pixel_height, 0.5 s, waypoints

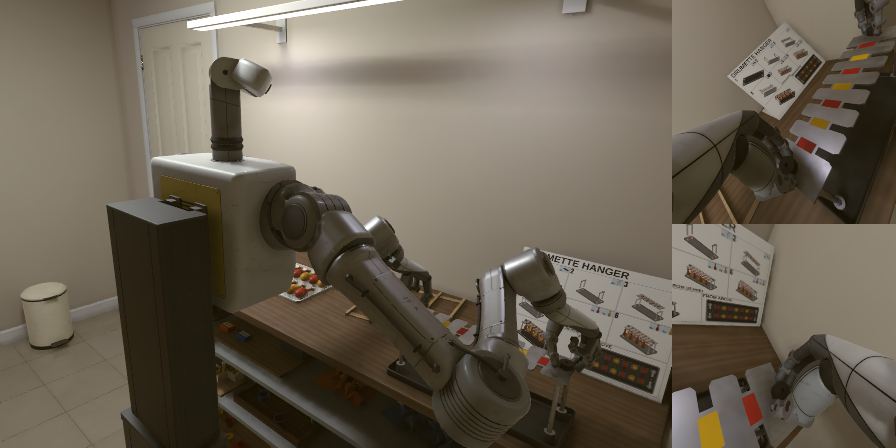R 493 515 802, 0 100 0, 100 0 -8, 26, tips 15 29 134, 26 71 136, 7 72 135, -11 45 63. L 212 515 1045, 0 100 0, -93 0 -36, 22, tips 15 -31 134, 26 -70 136, 7 -69 135, -11 -43 71. Base. Camera 691, 0 27 96, 100 -2 0

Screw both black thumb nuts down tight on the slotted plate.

R567361175500442500508t500496500i500505500m500504500r500498508 L413306176500556500483t500492498i499506499m500504499r500500495 B500500500
